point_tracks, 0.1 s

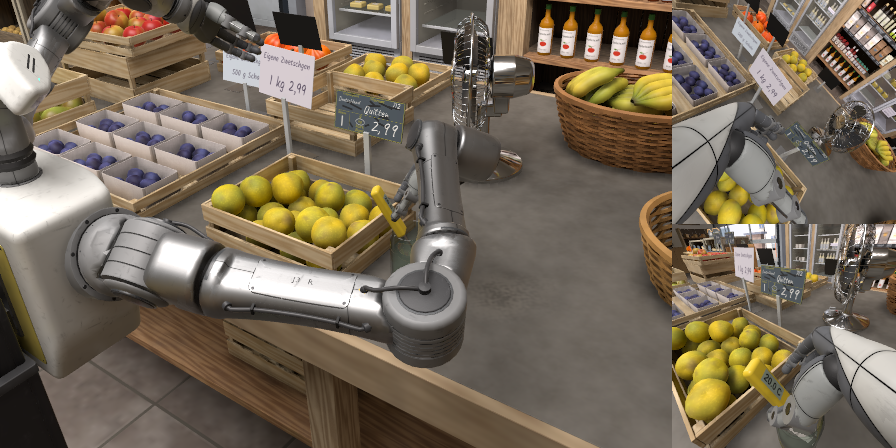R 117 -37 1252, -52 67 52, 19 -50 84, 32, tips 13 17 134, 16 84 135, 7 47 80, -11 44 71. L -154 -355 1273, 91 40 13, 11 9 -99, 104, tips 9 10 133, 25 -112 135, 6 -113 135, -11 -113 131. Camera 792, -6 -85 -52
0: (435.2, 157.4, 1.189)
1: (395.3, 210.2, 1.230)
2: (398.4, 197.1, 1.274)
3: (0.013, 0.017, 0.134)
4: (0.016, 0.084, 0.135)
5: (0.007, 0.047, 0.080)
6: (-0.011, 0.044, 0.071)
10: (196.2, 11.0, 1.257)
11: (254.2, 32.0, 1.212)
12: (255.0, 44.2, 1.335)
13: (0.009, 0.010, 0.133)
14: (0.025, -0.112, 0.135)
15: (0.006, -0.113, 0.135)
16: (-0.011, -0.113, 0.131)

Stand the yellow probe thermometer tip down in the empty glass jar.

0: (437.3, 155.9, 1.187)
1: (397.3, 208.8, 1.227)
2: (400.4, 195.7, 1.271)
3: (0.013, 0.018, 0.134)
10: (196.2, 11.1, 1.257)
11: (254.2, 32.1, 1.212)
12: (255.1, 44.2, 1.335)
